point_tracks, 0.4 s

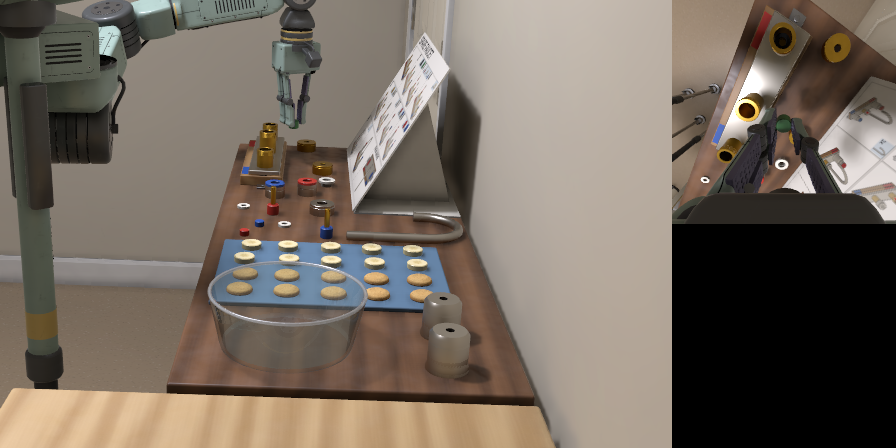R -84 -218 1992, -4 94 34, 86 -13 48, 19. Base. Camera 558, 5 -94 -33
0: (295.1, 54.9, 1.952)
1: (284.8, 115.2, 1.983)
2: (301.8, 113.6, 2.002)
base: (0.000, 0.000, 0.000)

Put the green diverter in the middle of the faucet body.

0: (269.9, 51.5, 1.936)
1: (260.8, 112.3, 1.968)
2: (275.8, 111.1, 1.984)
